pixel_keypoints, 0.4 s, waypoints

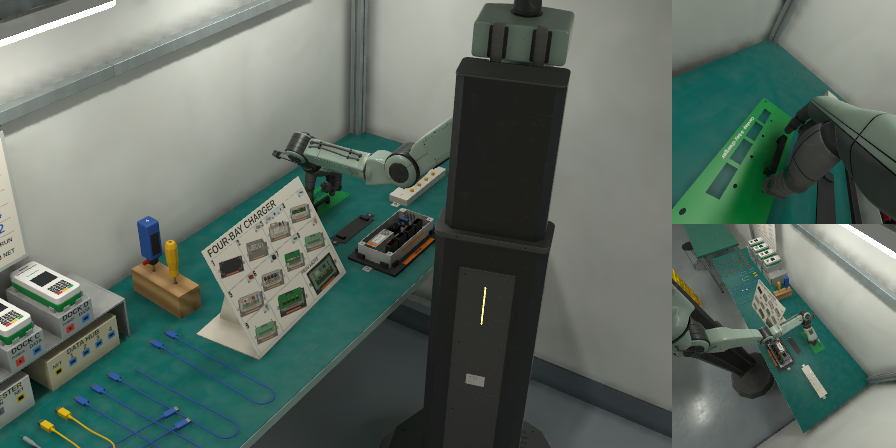R -44 -79 2744, -1 85 53, 60 -42 68, 60, tips 20 3 149, 20 111 150, 8 52 89, -13 48 80. Base. Camera 1428, 0 -85 -53

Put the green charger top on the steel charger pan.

R484414503478473504491459502t500507500i500494500m501500501r500500501 B500500500
